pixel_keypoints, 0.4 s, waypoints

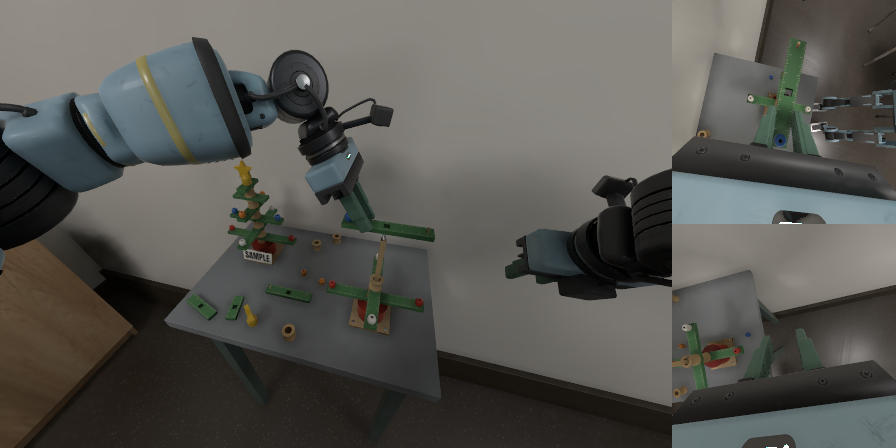R 309 80 360, 12 39 91, 97 14 -19, 34. L 49 -9 373, 48 76 44, -25 60 -76, 23. Base. Head 0 38. Camera 1298, 0 -79 -62

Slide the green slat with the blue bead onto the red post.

R759543501671568500709578500 L493456625523540632525529582
